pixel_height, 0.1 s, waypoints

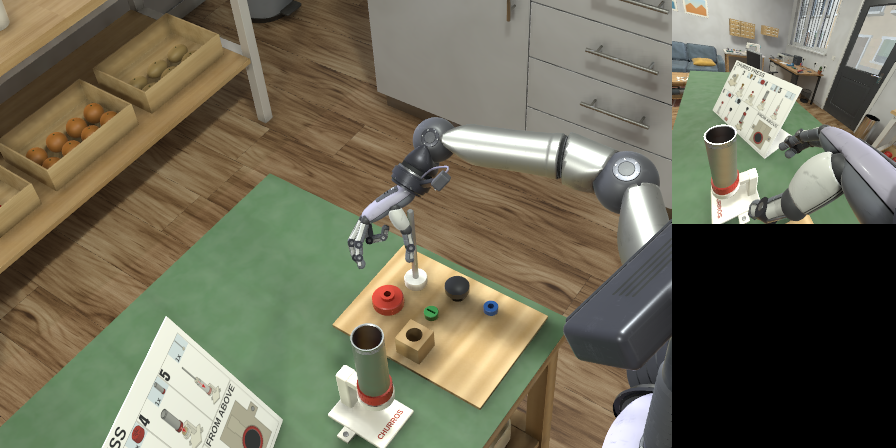R -55 1130 957, 2 79 -61, -100 -1 -5, 63, tips 12 2 104, 20 77 105, 6 77 106, -8 34 55. Base. Camera 1401, -9 73 67, 99 12 0

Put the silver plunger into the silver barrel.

R390241267478528501499t500500500i501501500m500500500r500500500 B500500500
